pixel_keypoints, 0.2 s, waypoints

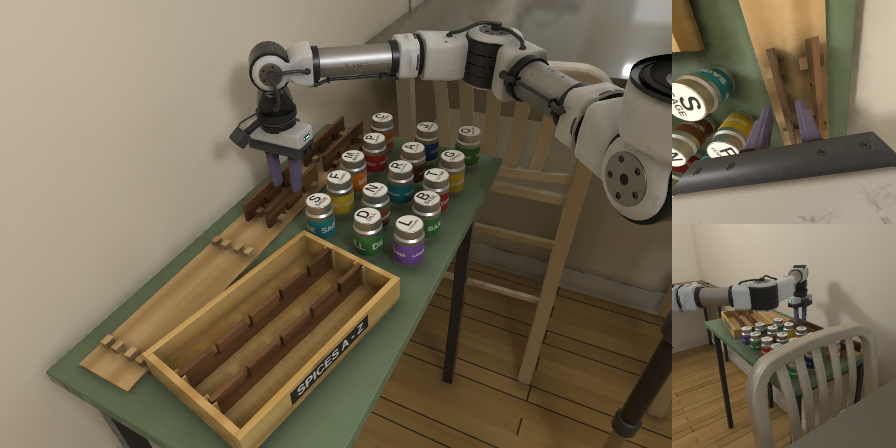R -93 -81 947, 6 77 63, -88 -26 41, 32. Base. Camera 585, -7 -78 -62

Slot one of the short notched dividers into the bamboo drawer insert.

R444367516463455515441445514 B500500500
